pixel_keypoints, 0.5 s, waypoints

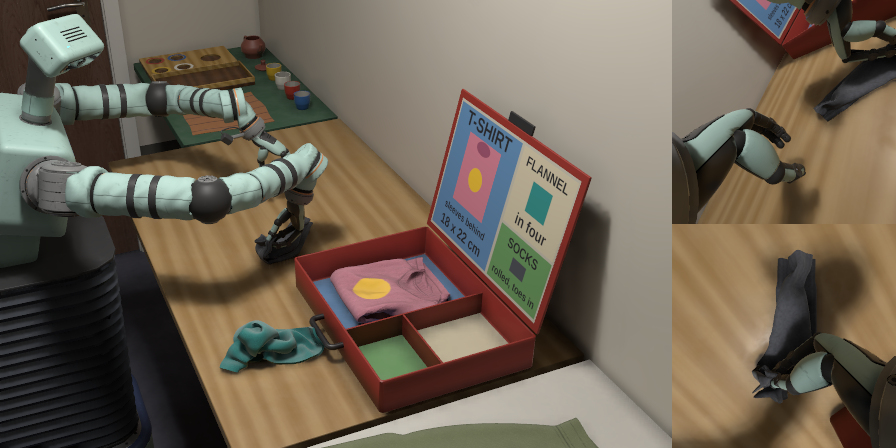R -147 38 2023, -73 68 -3, 51 57 64, 0, tips 11 32 105, 18 41 105, 3 41 103. L -148 -118 2184, 2 86 51, -99 -7 16, 35, tips 13 -16 105, 18 -63 105, 4 -63 105. Base. Camera 1882, -2 -86 -51

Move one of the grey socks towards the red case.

R473466501436521504441527504t507540475i496474484m501490495 L436361500t500500500
